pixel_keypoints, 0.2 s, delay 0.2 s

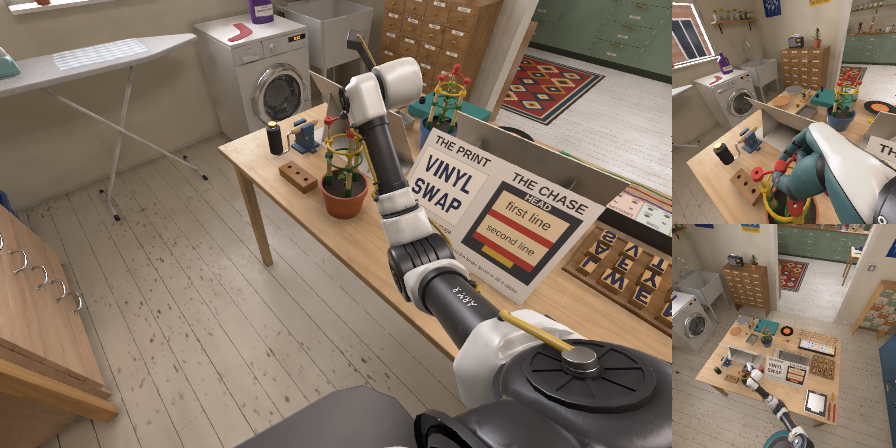R 28 -269 710, -60 24 76, 48 -65 58, 6, tips 15 33 124, 15 63 125, 7 45 63, -10 43 56, -22 41 51. Base. Head -27 47. Camera 671, 1 -67 -74

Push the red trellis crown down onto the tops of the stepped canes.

R546291508509338510512333504t501508498i501492498m500500500r500499500l501500500 B500500500
